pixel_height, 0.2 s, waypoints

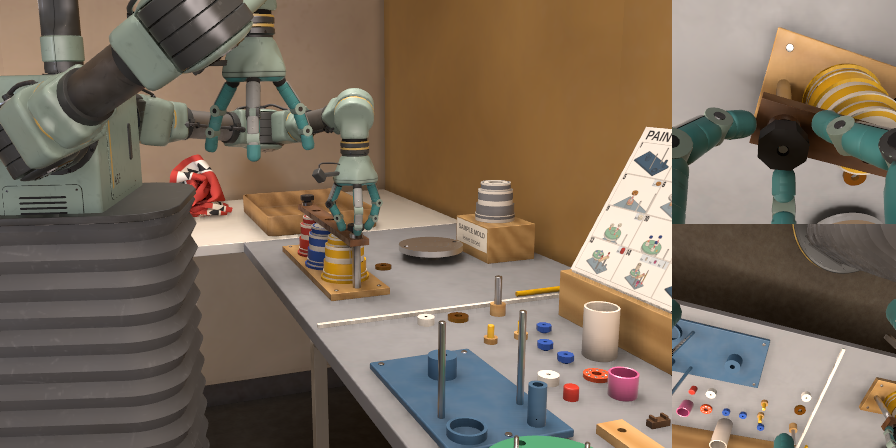R -114 103 1024, 0 100 0, -4 0 100, 142, tips 0 -82 147, 71 41 147, -71 41 147. L 35 322 1472, 0 100 0, -90 0 43, 45, tips 0 31 147, 26 -15 146, -26 -15 146. Base. Camera 473, 0 21 98, 100 2 0

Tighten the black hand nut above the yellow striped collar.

R257144370500500500500i500500500 L355225151500499500501t500501500i500500500m500499500 B500500500
